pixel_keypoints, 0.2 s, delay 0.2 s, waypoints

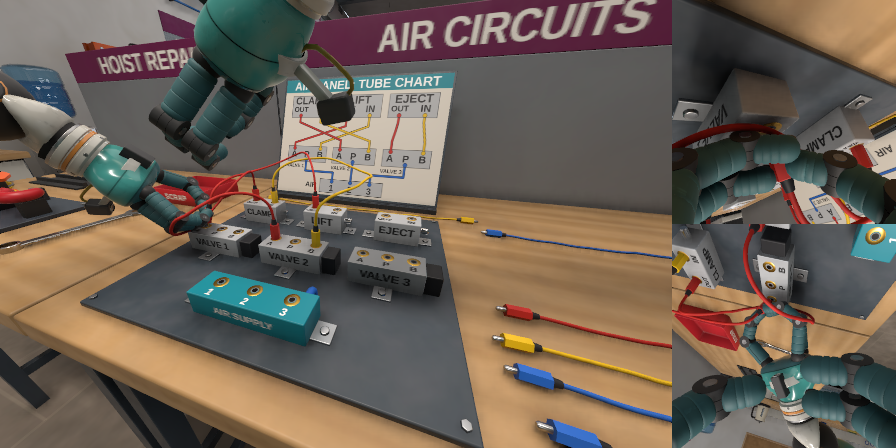R -123 -85 231, -62 43 65, -26 68 -69, 20, tips 0 -19 130, 12 17 130, -12 18 131. L -215 -15 379, 60 46 66, -26 -67 69, 0, tips 0 10 130, 12 1 128, -12 -12 131. Base. Head 0 26. Camera 1059, 0 -90 -43

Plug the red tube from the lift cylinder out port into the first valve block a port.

R428202503393363508366391494t500501501i500501500m500502500 L282427500370485497368496497t500487491i500503498m500513495 B500500500 E497500
